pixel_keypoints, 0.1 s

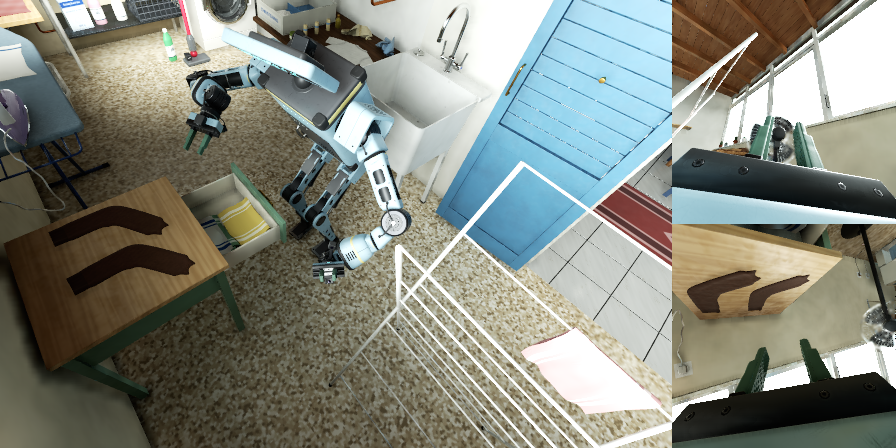R -503 -266 1168, -35 92 -17, 94 33 -12, 44. L -26 174 1077, 0 11 -99, -100 8 1, 28. Base. Camera 1806, 10 -58 -81

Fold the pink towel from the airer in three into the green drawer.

R372343500 L492565500 B501500558
